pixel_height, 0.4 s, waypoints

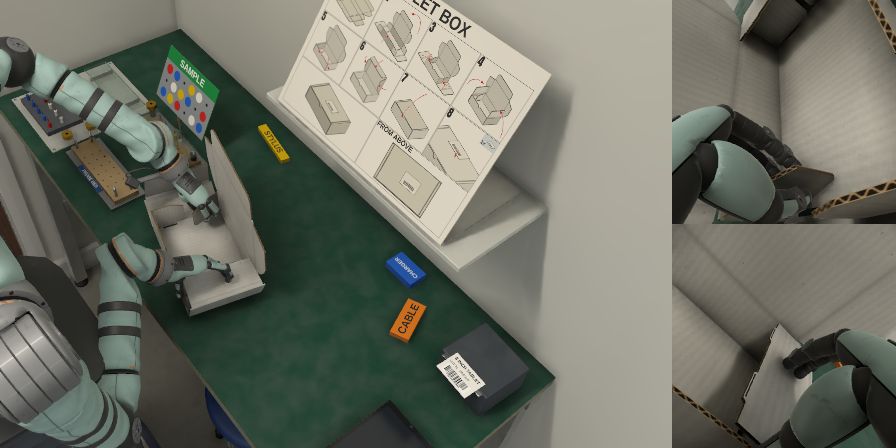R -183 1152 812, 20 98 8, 91 -22 35, 81, tips 12 -9 104, 18 86 104, 3 87 103. L -211 1185 1019, 13 98 17, -82 1 57, 12, tips 12 -27 104, 18 -51 105, 1 -52 104. Base. Camera 1216, 5 76 65, 100 -6 0

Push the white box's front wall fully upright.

R204287052497500504486t501502501i500496501m500496502 L201207050500500501514t500508500i500492500m503492501 B501500500
